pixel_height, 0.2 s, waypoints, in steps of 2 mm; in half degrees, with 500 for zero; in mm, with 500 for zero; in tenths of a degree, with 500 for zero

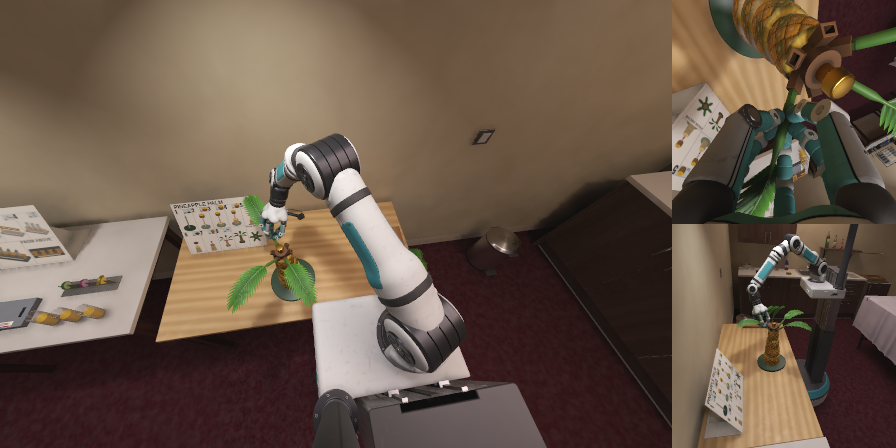R -261 790 474, -28 89 -37, -77 -44 -47, 9, tips 0 -12 147, 17 -5 145, 6 9 146, -7 12 147, -12 -4 147. Base. Camera 1909, 0 83 55, 100 0 0

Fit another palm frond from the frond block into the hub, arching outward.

R272235556500500500491t498513492i494502498m491486489r506479487l520508485 B500500500
